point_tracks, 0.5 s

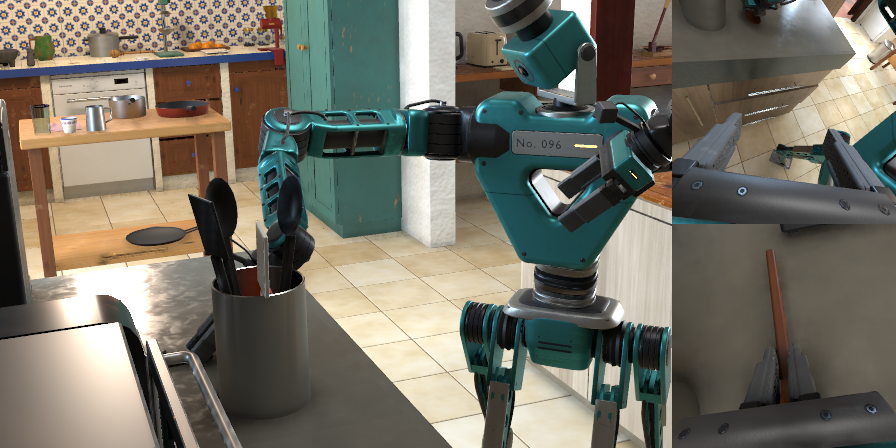R -205 188 1390, -64 76 -6, -38 -24 89, 15. L 343 -30 1355, -68 56 47, 20 -48 85, 94. Camera 575, -4 -96 -28
0: (250.6, 286.9, 1.397)
1: (201.6, 352.4, 1.374)
2: (196.0, 343.9, 1.406)
10: (637.1, 153.6, 1.299)
11: (568.3, 185.2, 1.404)
12: (569.8, 221.3, 1.307)

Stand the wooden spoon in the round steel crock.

0: (252.0, 235.8, 1.385)
1: (200.8, 299.0, 1.367)
2: (196.8, 294.4, 1.384)
10: (637.0, 153.7, 1.298)
11: (568.2, 185.3, 1.404)
12: (569.7, 221.4, 1.307)
